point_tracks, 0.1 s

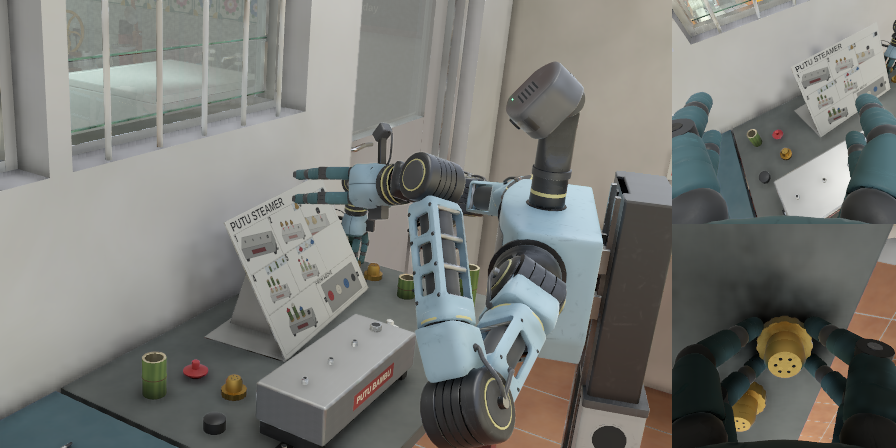R 42 97 2159, -7 94 33, 34 -29 89, 32, tips 19 -24 131, 19 24 132, -19 25 132, -19 -23 132. L 0 -53 1285, -59 2 81, 81 6 59, 112, tips 19 66 131, 19 -66 131, -19 -66 131, -19 66 131. Base. Camera 826, 7 -94 -33
0: (354.3, 216.8, 2.119)
1: (347.7, 263.0, 2.136)
2: (354.1, 256.4, 2.182)
3: (0.019, -0.024, 0.131)
4: (0.019, 0.024, 0.132)
5: (-0.019, 0.025, 0.132)
6: (-0.019, -0.023, 0.132)
10: (383.8, 184.5, 1.188)
11: (368.0, 192.7, 1.323)
12: (300.2, 185.7, 1.246)
13: (0.019, 0.066, 0.131)
14: (0.019, -0.066, 0.131)
15: (-0.019, -0.066, 0.131)
16: (-0.019, 0.066, 0.131)
base: (0.000, 0.000, 0.000)

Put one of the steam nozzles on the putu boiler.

0: (354.2, 214.5, 2.117)
1: (349.0, 259.5, 2.143)
2: (352.8, 255.6, 2.170)
3: (0.019, 0.005, 0.117)
4: (0.019, -0.017, 0.109)
5: (-0.019, -0.016, 0.109)
6: (-0.019, 0.018, 0.108)
10: (383.9, 179.3, 1.187)
11: (368.1, 188.0, 1.322)
12: (300.2, 180.6, 1.245)
